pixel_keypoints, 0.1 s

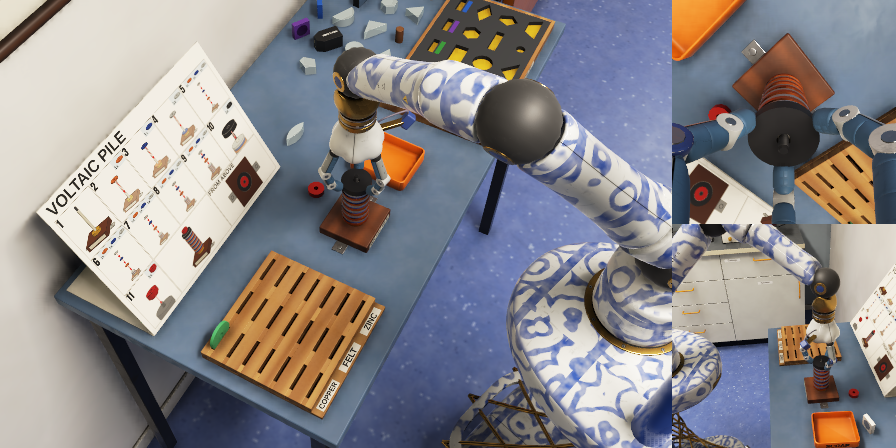R 35 -78 1329, 1 57 82, -16 81 -56, 47, tips 0 -32 146, 27 16 147, -28 16 146. Base. Camera 1171, 0 -57 -82

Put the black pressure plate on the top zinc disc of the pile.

R520362499522407500516455498t500500500i501501500m500501500 B500500500
